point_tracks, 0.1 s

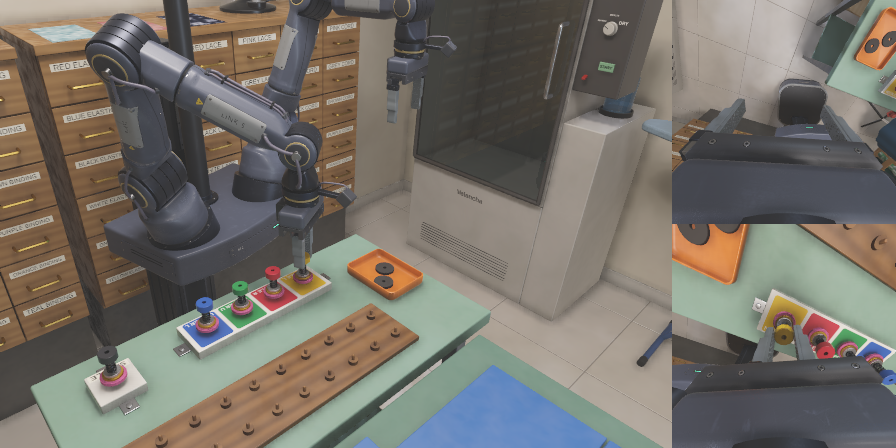R -63 62 978, -1 86 50, -30 48 -82, 27. L 156 -259 1170, -1 86 51, -54 42 -73, 110. Base. Camera 624, 1 -86 -50
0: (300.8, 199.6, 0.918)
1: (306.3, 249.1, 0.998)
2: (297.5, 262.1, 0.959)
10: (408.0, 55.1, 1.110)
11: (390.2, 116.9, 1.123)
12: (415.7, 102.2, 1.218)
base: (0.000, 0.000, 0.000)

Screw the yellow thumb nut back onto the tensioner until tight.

0: (300.8, 199.4, 0.918)
1: (304.0, 252.5, 0.987)
2: (300.0, 258.1, 0.970)
10: (408.0, 55.0, 1.110)
11: (390.2, 116.9, 1.123)
12: (415.8, 102.1, 1.218)
